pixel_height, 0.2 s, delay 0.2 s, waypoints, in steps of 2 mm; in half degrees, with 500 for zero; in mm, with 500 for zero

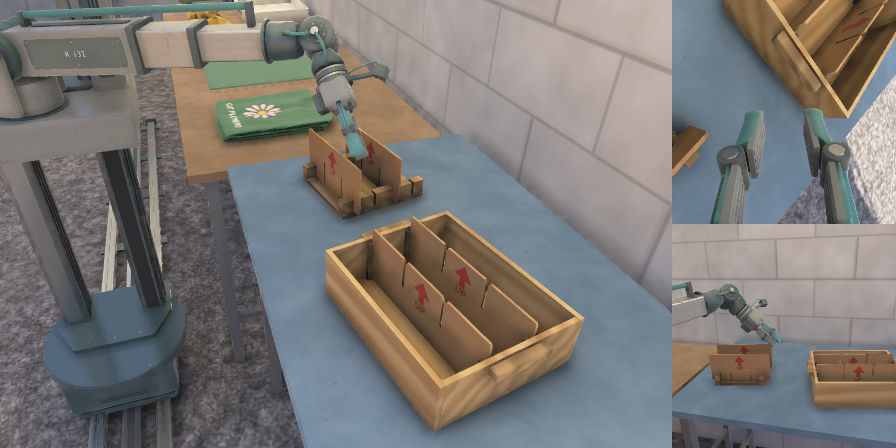R 39 445 880, 32 71 -62, -23 -58 -78, 30. Camera 1484, 0 57 82, 100 0 0

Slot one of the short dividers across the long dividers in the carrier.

R338129515531562447499
